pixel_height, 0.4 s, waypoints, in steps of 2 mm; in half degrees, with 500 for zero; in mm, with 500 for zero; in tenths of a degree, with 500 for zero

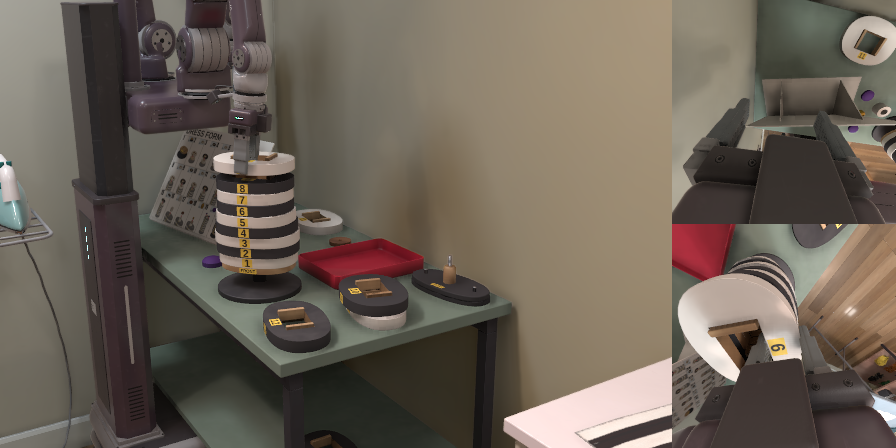R -193 350 1625, -10 99 3, -29 0 -96, 42. L -312 285 2333, -1 100 0, 51 0 -86, 94. Base. Camera 1366, 0 28 96, 100 1 0

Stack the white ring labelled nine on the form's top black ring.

R246172499500500499490 L230092540500500500500 B500500500
